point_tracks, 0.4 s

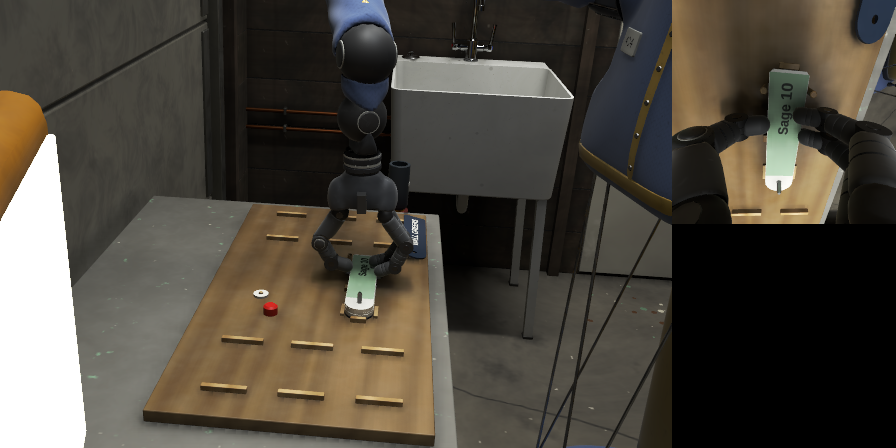R 45 78 1300, 2 92 39, 100 1 -7, 30, tips 0 -28 159, 15 19 158, -15 29 161. Base. Camera 606, 4 -92 -38
0: (361.6, 202.6, 1.254)
1: (347.1, 269.5, 1.302)
2: (377.0, 269.9, 1.298)
3: (0.000, -0.028, 0.159)
4: (0.015, 0.019, 0.158)
5: (-0.015, 0.029, 0.161)
base: (0.000, 0.000, 0.000)

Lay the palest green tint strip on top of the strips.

0: (361.7, 202.7, 1.254)
1: (346.0, 269.6, 1.302)
2: (378.2, 270.0, 1.298)
3: (0.000, -0.031, 0.159)
4: (0.015, 0.021, 0.158)
5: (-0.015, 0.032, 0.161)
